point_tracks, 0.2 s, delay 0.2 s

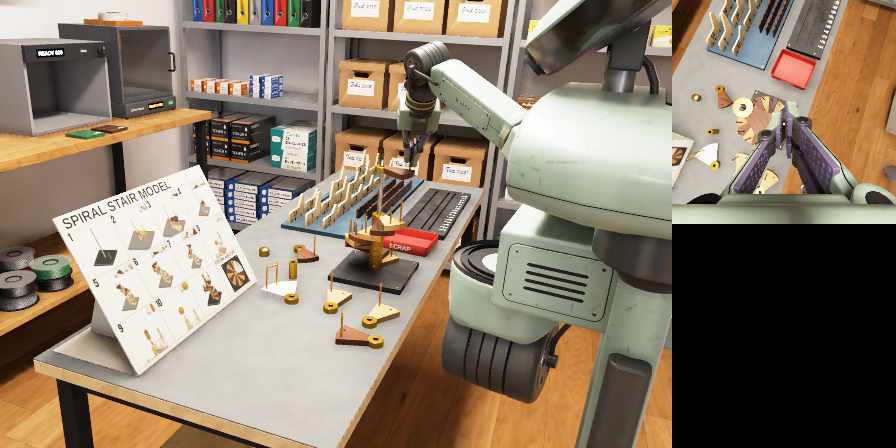R 170 -156 1323, -3 64 77, 100 5 0, 3. Base. Camera 604, 4 -94 -34
0: (417.4, 112.5, 1.231)
1: (404.9, 153.9, 1.323)
2: (415.2, 154.4, 1.323)
base: (0.000, 0.000, 0.000)

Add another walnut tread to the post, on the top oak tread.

0: (415.9, 131.1, 1.245)
1: (404.2, 170.8, 1.337)
2: (413.0, 171.2, 1.337)
